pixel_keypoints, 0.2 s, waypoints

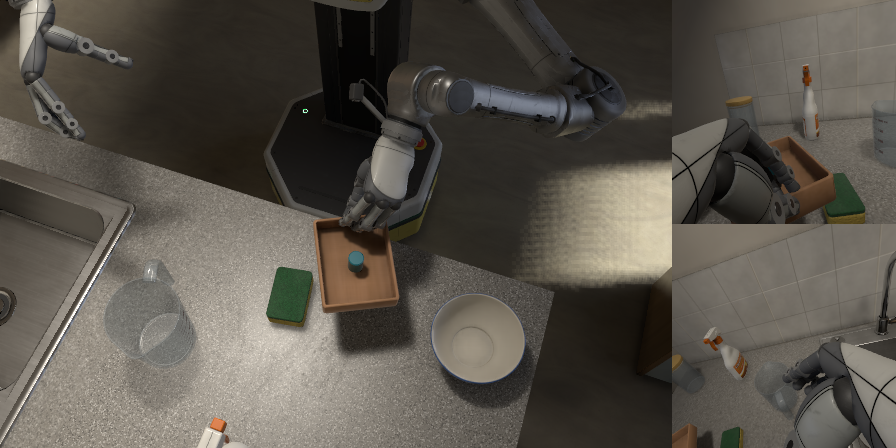R -334 -181 924, 74 52 42, -53 84 -12, 104, tips 9 -10 133, 25 112 135, 7 113 135, -11 113 131. L 23 -10 1066, -45 60 66, -3 -75 66, 0, tips 17 -41 133, 25 -58 135, 6 -54 135, -11 -51 131. Camera 1092, -5 -45 -89

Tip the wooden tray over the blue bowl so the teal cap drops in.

R186227500 L600448484560518482562532481t503460477i494525486m500513492r500505498
